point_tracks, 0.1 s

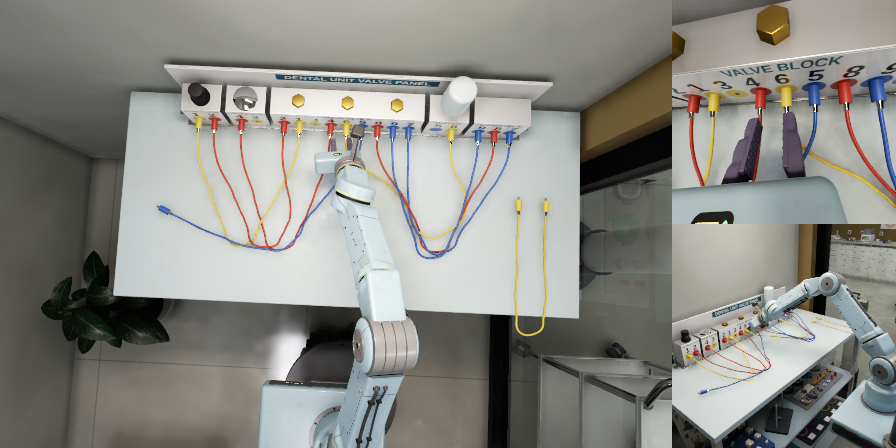R 26 -191 1191, -5 -70 71, 100 -7 1, 25. Base. Camera 1264, 0 -9 -100
0: (349.6, 174.5, 1.106)
1: (336.3, 143.1, 1.191)
2: (355.3, 141.7, 1.192)
base: (0.000, 0.000, 0.000)

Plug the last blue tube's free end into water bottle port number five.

0: (336.4, 179.5, 1.105)
1: (322.3, 148.6, 1.190)
2: (341.2, 146.4, 1.191)
